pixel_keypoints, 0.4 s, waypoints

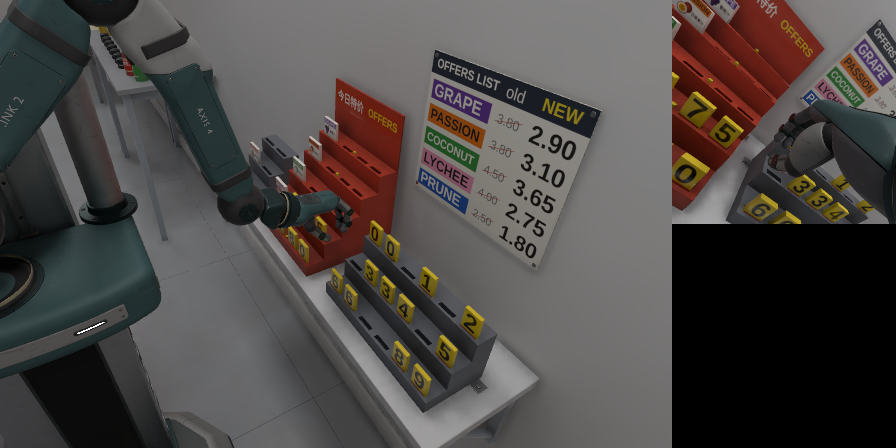R -5 14 893, 34 61 72, 78 -60 14, 21, tips 15 29 124, 24 64 125, 6 64 125. Base. Camera 688, 2 -80 -60

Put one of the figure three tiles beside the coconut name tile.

R474452498489518499504500499t500500500i500500500m500500500 B575500500
